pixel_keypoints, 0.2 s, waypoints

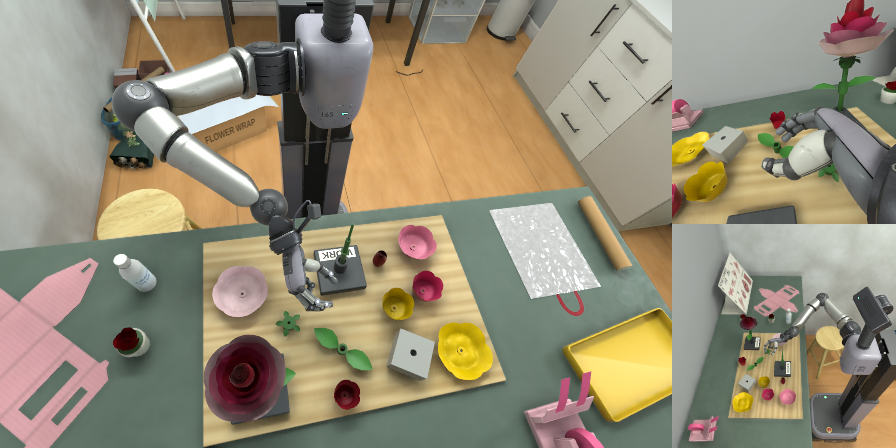R -13 133 663, 75 49 44, -27 84 -47, 35, tips 12 15 104, 20 63 106, 5 63 105, -8 34 55. Base. Camera 1713, 10 -49 -86

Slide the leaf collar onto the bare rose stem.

R452588477498608504490648503t500501500i500500500m500500500r500500500
